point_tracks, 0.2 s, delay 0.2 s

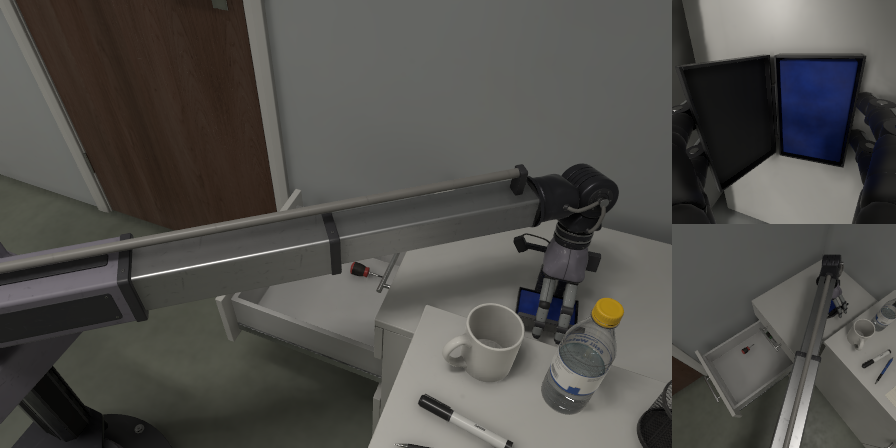R 393 159 1009, -6 87 50, 34 -45 83, 124, tips 18 -72 146, 18 68 148, -18 68 148, -18 -72 146. Camera 1485, -4 -70 -71
0: (565.4, 254.4, 0.949)
1: (547.3, 333.0, 0.949)
2: (548.5, 287.5, 1.068)
3: (0.018, -0.072, 0.146)
4: (0.018, 0.068, 0.148)
5: (-0.018, 0.068, 0.148)
6: (-0.018, -0.072, 0.146)

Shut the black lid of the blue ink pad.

0: (565.9, 249.7, 0.959)
1: (548.0, 322.1, 0.972)
2: (548.9, 287.5, 1.065)
3: (0.018, -0.059, 0.150)
4: (0.018, 0.051, 0.151)
5: (-0.018, 0.050, 0.150)
6: (-0.018, -0.050, 0.150)
